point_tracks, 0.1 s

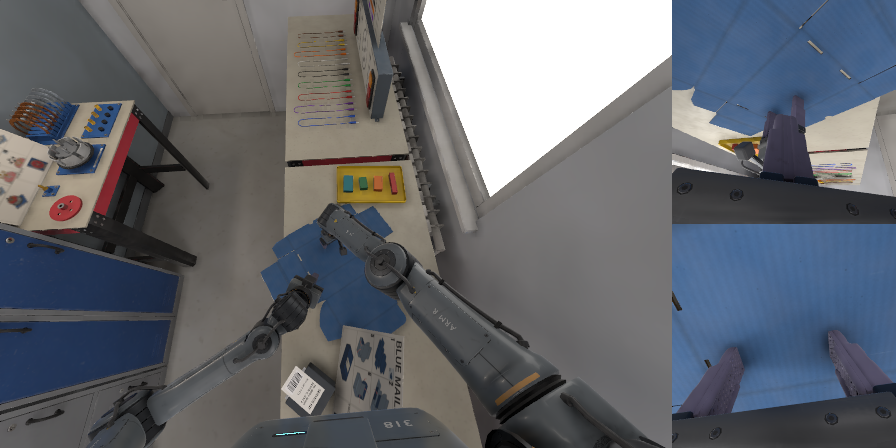R -11 66 956, -4 34 94, -85 49 -21, 86. L -73 182 752, 20 -17 96, -90 -42 11, 0. Base. Head -4 67. Camera 924, 0 -39 -92
0: (333.4, 229.9, 0.843)
1: (342.9, 232.3, 0.967)
2: (321.9, 244.9, 0.945)
10: (301.1, 294.3, 0.636)
11: (310.7, 275.8, 0.753)
12: (316.0, 278.4, 0.751)
base: (0.000, 0.000, 0.000)
head: (-0.072, 1.174)

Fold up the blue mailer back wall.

0: (333.6, 230.4, 0.848)
1: (343.0, 232.7, 0.972)
2: (322.0, 245.2, 0.950)
10: (302.5, 296.8, 0.640)
11: (314.3, 279.7, 0.757)
12: (319.1, 283.2, 0.754)
